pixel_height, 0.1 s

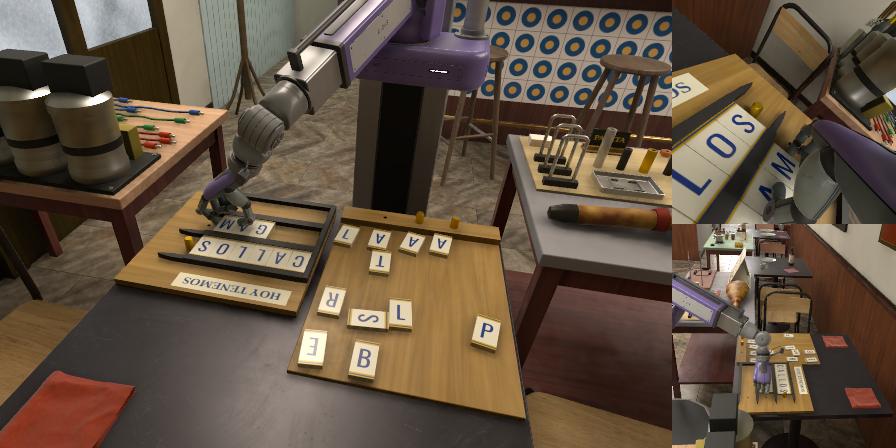R -203 521 740, 16 99 -3, -96 16 21, 19, tips 16 21 105, 17 76 105, 7 33 76, -8 29 70, -17 31 61. Base. Camera 545, 2 57 82, 100 -3 0

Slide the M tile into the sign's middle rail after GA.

R229224025500500500499t500500500i500500499m500500501r500500500l501500500 B500500500
